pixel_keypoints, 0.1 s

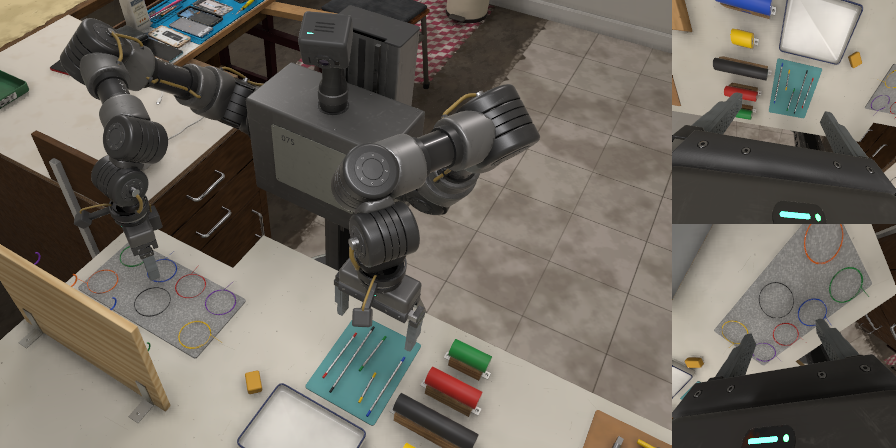R -376 66 1225, 0 68 73, -48 -65 60, 85. L 62 154 956, 0 68 73, -84 -40 37, 110. Base. Camera 1870, 0 -68 -73

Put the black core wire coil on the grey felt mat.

done
